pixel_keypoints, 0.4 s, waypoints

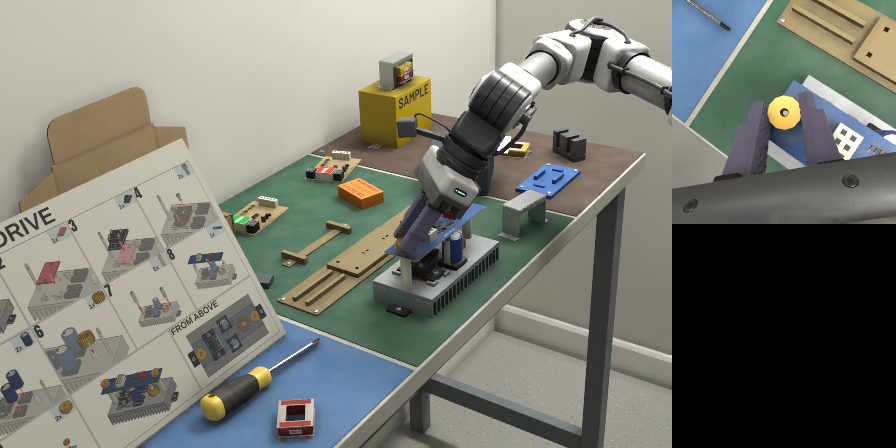R 97 19 1228, -52 79 32, -13 -45 88, 25. Base. Camera 697, -7 -89 -46

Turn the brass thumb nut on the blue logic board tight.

R618415499573536495565505505 B500500500
